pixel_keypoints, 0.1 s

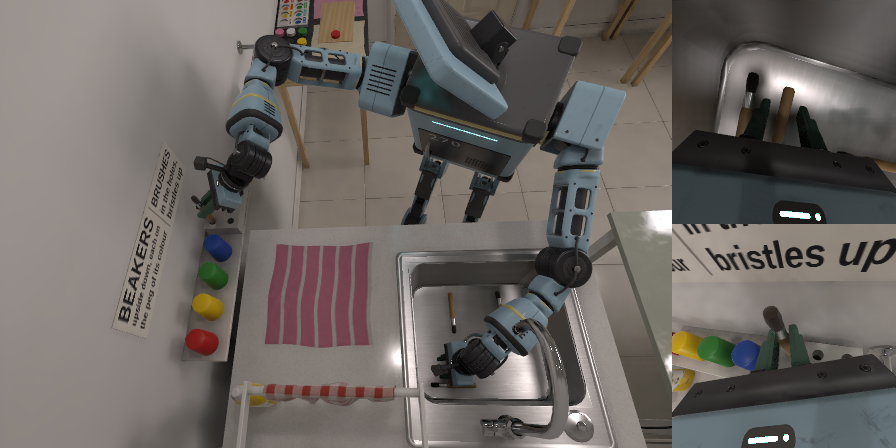R -339 -36 957, -71 53 47, -32 -83 46, 15. L 317 426 1117, -19 44 88, -3 -90 44, 38. Base. Camera 1975, -11 -44 -89

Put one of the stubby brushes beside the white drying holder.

R394440508369486509367473505 L624705500 B500500500
